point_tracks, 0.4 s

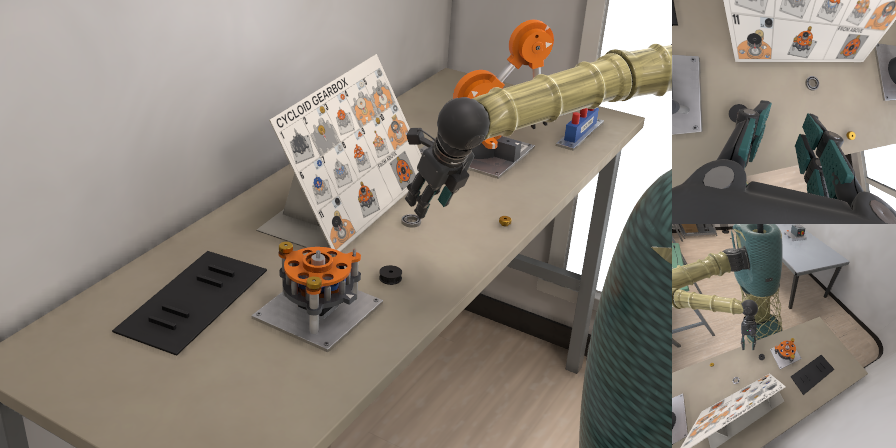R 174 -50 1787, -17 51 84, 82 -40 41, 44. Base. Camera 1888, 1 -86 -51
0: (444.7, 160.1, 1.686)
1: (414.3, 203.2, 1.774)
2: (441.1, 189.7, 1.800)
base: (0.000, 0.000, 0.000)

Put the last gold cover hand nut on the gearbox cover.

0: (487.3, 167.4, 1.770)
1: (452.3, 198.6, 1.868)
2: (479.9, 188.0, 1.889)
